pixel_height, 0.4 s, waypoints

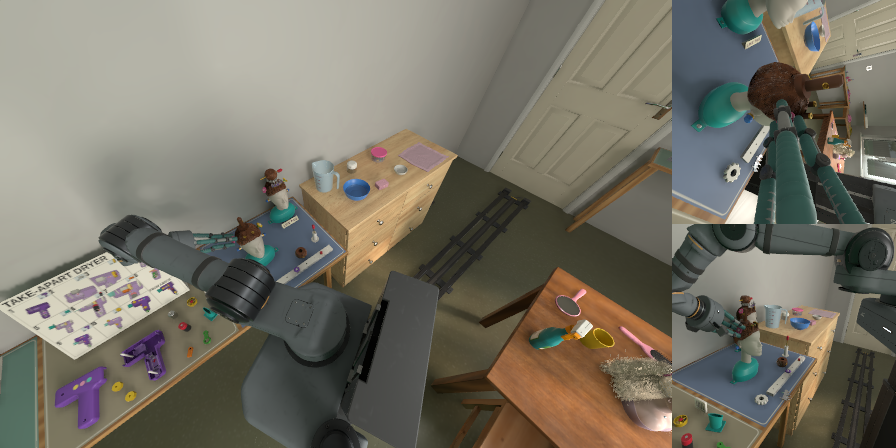R -415 741 497, 69 53 49, 19 -79 58, 26. Base. Camera 977, 0 79 61, 100 0 0

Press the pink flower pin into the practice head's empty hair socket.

R230239235499501500474 B500500500
